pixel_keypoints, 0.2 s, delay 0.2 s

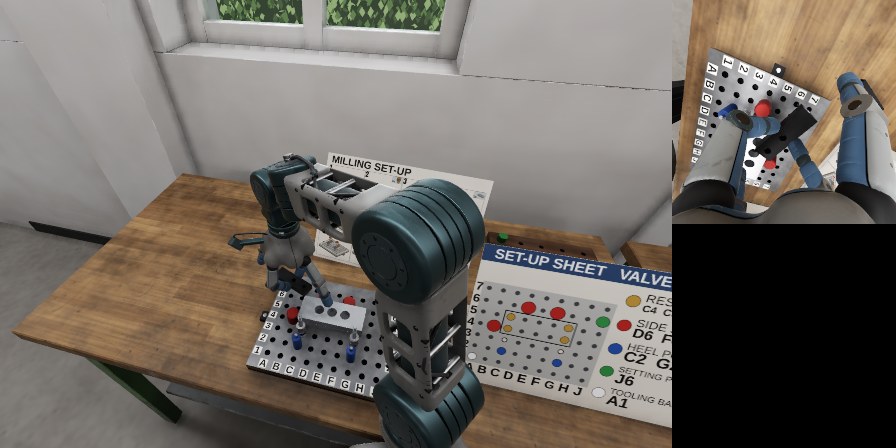R -98 124 693, 0 73 69, 58 -56 59, 22, tips 0 -20 156, 97 0 156, 0 21 157, -98 0 156. Base. Head 14 43. Camera 1552, 0 -73 -68

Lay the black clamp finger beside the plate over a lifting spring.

R475536423473598443484590422t500514493i500500500m500479489r500500500 B500500500 E499500
